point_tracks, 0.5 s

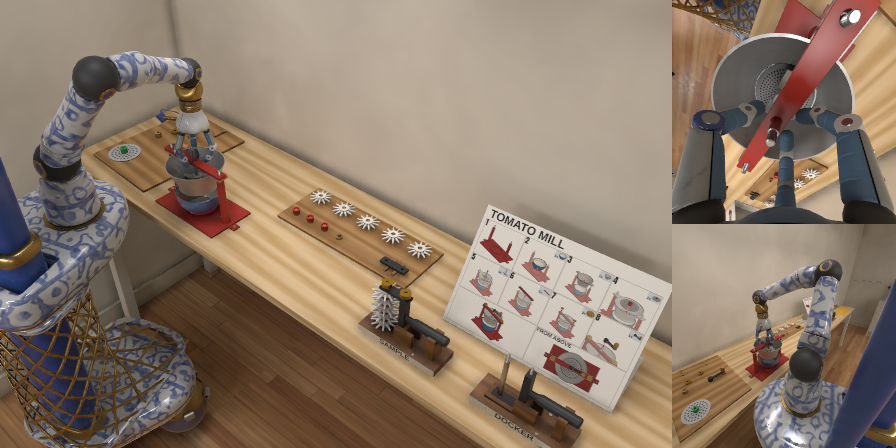R -394 -184 1844, -3 84 54, 66 -39 64, 35, tips 0 -33 147, 17 14 143, -17 14 144. Base. Camera 1987, 0 -78 -63
0: (191.0, 117.8, 1.779)
1: (187.1, 160.7, 1.826)
2: (202.8, 154.2, 1.861)
3: (0.000, -0.033, 0.147)
4: (0.017, 0.014, 0.143)
5: (-0.017, 0.014, 0.144)
base: (0.000, 0.000, 0.000)

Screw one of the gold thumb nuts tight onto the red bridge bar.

0: (190.4, 113.7, 1.771)
1: (184.2, 157.8, 1.813)
2: (204.4, 149.6, 1.858)
3: (0.000, -0.034, 0.146)
4: (0.028, 0.017, 0.146)
5: (-0.029, 0.017, 0.146)
